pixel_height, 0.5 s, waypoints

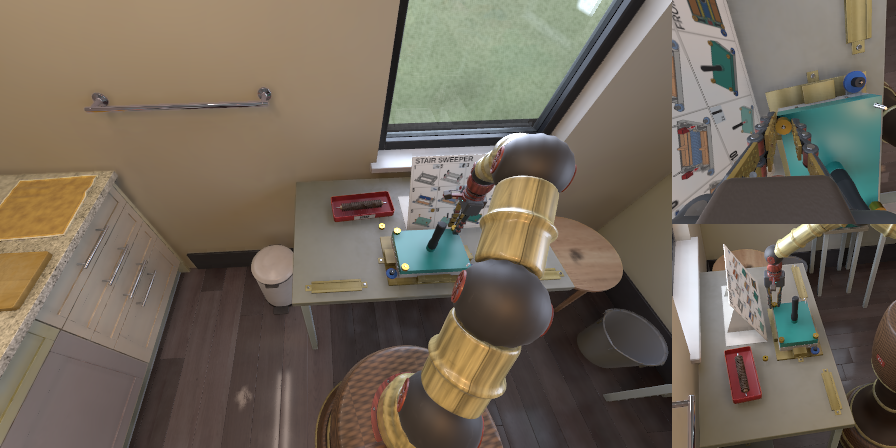R 450 856 630, 1 100 0, -11 0 -99, 23. Base. Camera 951, 0 80 60, 100 0 0

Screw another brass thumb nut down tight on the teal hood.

R455226096500522500490
